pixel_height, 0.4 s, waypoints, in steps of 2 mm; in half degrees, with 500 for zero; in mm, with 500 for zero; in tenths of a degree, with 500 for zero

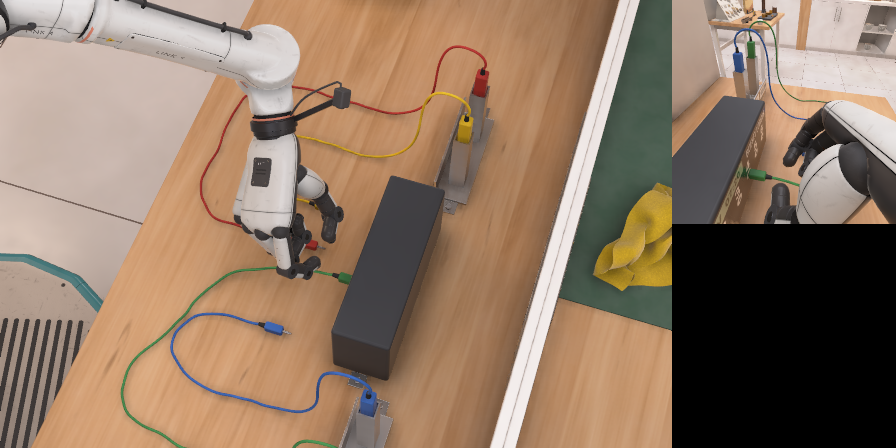R -49 1426 777, 46 86 -22, -45 1 -89, 12, tips 24 43 155, 24 92 157, 9 61 103, -14 59 88, -31 56 81. Base. Camera 2305, -2 86 50, 100 2 0

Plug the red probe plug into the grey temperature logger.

R301227429500497500499t500500500i500499500m500501502r500500504l501500504
